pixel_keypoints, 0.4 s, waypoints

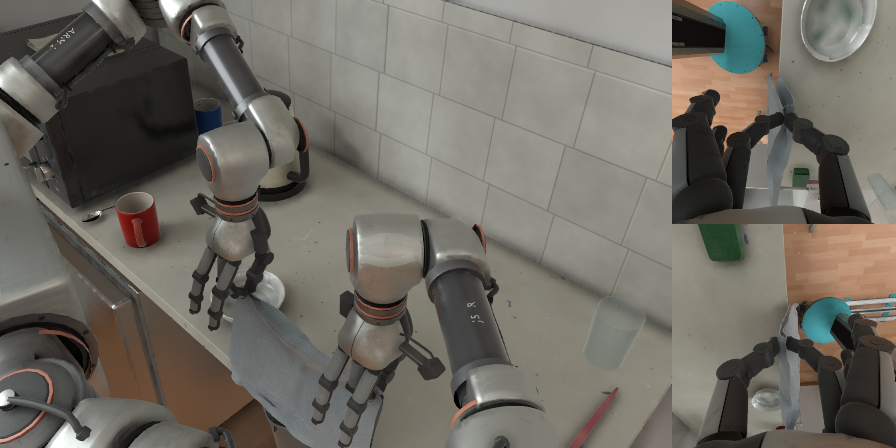R 49 211 799, -1 79 61, -70 44 -57, 0, tips 0 -10 144, 23 78 145, 0 6 146, -23 78 145. L -138 96 944, -1 79 62, 69 -44 57, 0, tips 0 9 145, 23 -78 145, 0 -6 147, -23 -78 145. Base. Camera 857, 1 -79 -61

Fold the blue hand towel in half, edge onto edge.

R580617580578702573566716571t500532479i500500499m500456463r500500500 L445483567452567561443576562t500468479i500500500m500546461r500500500 B500500500
